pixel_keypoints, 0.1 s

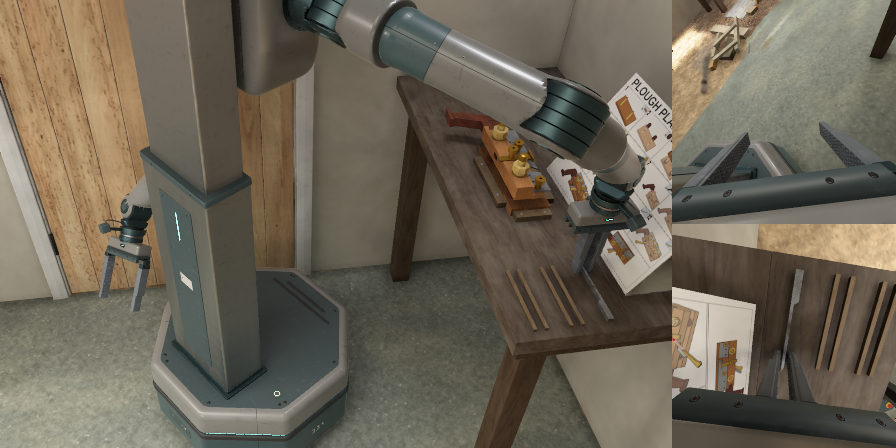R 520 87 1465, -4 74 67, -99 9 -14, 14. L -593 208 1900, -21 98 7, -80 -21 57, 128. Base. Camera 1845, 3 -74 -67

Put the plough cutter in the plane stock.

R761496498753557499735560498 L292548500 B500500500
